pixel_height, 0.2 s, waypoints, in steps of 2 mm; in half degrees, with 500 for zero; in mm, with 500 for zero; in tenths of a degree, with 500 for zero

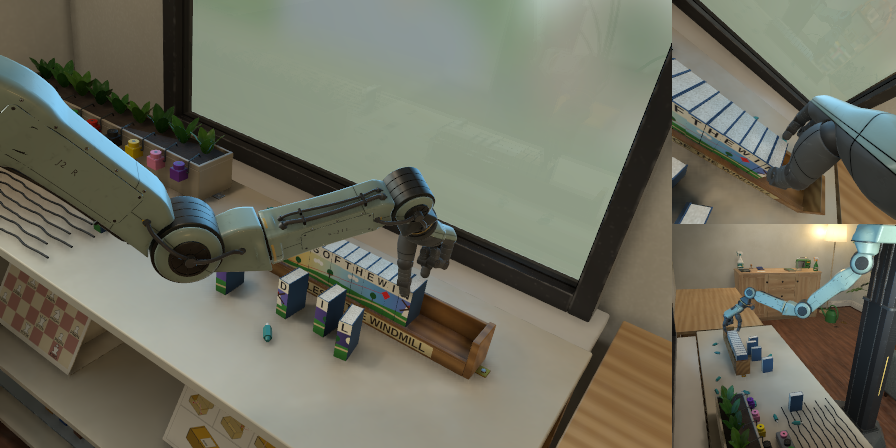R 240 704 1001, 6 100 -2, 58 -2 82, 38, tips 19 17 149, 19 93 150, 8 54 76, -14 52 68. Base. Camera 1591, 6 52 85, 99 -12 0

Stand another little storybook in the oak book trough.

R412262460500501500509t500492500i500508500m500499505r500498504 B500500500
